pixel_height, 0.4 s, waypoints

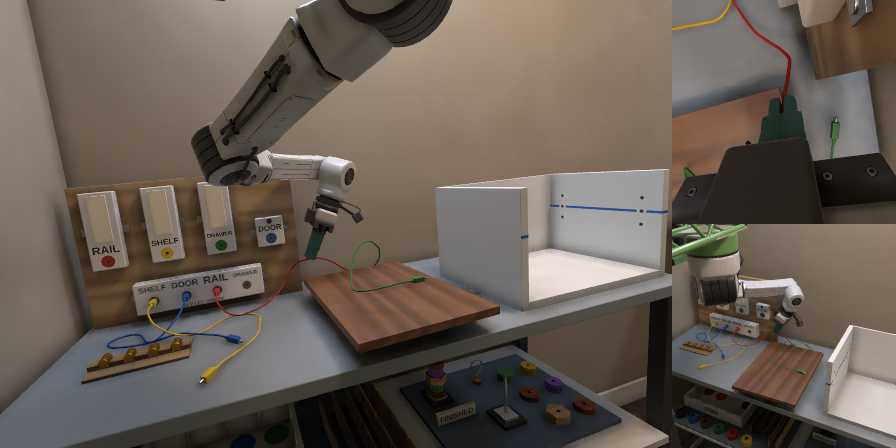R -85 193 833, -41 91 -8, -22 -1 98, 3. Base. Camera 305, -1 14 99, 100 10 0

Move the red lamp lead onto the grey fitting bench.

R298239167500522494497 B500500500
